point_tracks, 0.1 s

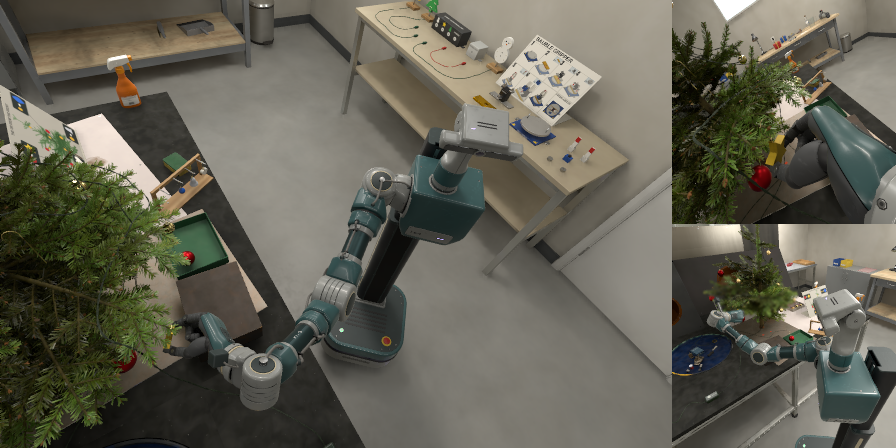R -330 230 739, -95 23 20, -7 -81 59, 11, tips 15 28 125, 16 64 125, 7 44 66, -10 42 58, -21 41 53. Base. Camera 1137, 15 -59 -80
0: (224.2, 327.3, 0.715)
1: (169.6, 345.3, 0.730)
2: (172.5, 329.8, 0.748)
3: (0.015, 0.028, 0.125)
4: (0.016, 0.064, 0.125)
5: (0.007, 0.044, 0.066)
6: (-0.010, 0.042, 0.058)
7: (-0.021, 0.041, 0.053)
base: (0.000, 0.000, 0.000)

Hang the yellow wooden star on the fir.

0: (218.6, 325.0, 0.716)
1: (164.6, 340.2, 0.734)
2: (166.6, 330.5, 0.746)
3: (0.016, 0.034, 0.123)
4: (0.016, 0.058, 0.124)
